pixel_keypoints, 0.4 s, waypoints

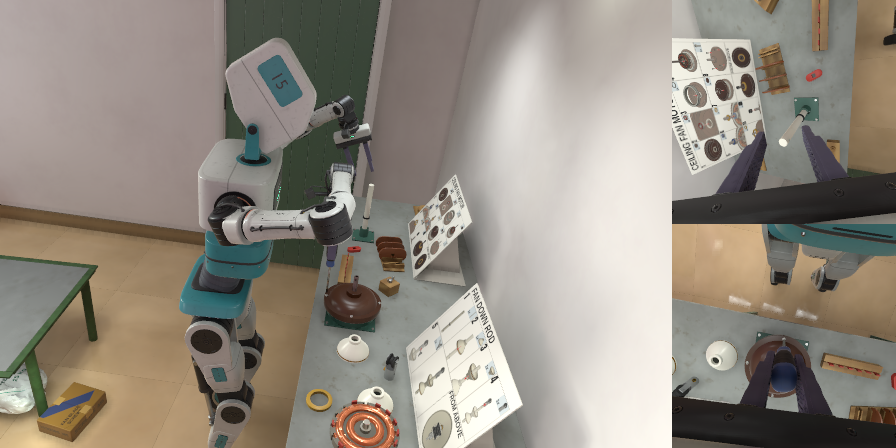R -13 85 1510, -11 87 48, 3 -48 88, 29. L 100 -201 1846, 29 78 55, -96 23 17, 55. Base. Camera 1024, 11 -87 -48

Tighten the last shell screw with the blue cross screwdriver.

R499489499497543510493539489 L517376500 B500500500
